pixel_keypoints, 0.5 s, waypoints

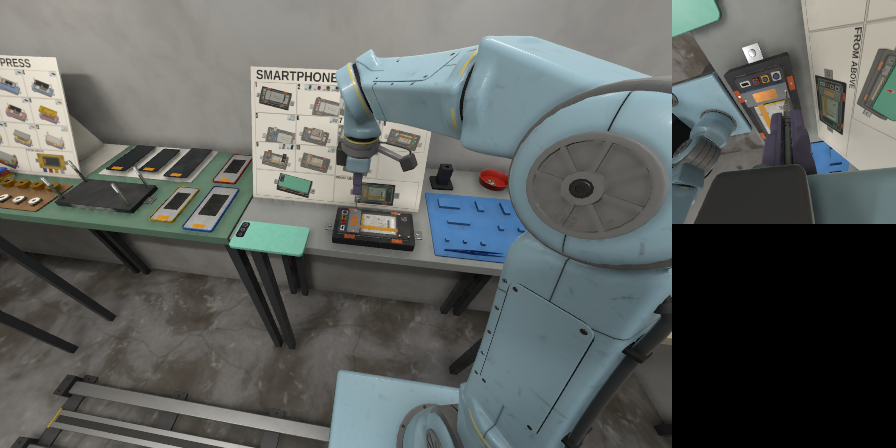R 45 -77 529, 0 69 73, 19 -71 67, 7. Base. Head 8 46. Camera 426, 0 -70 -72

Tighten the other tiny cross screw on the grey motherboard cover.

R521366515514447523523443499 B500500500
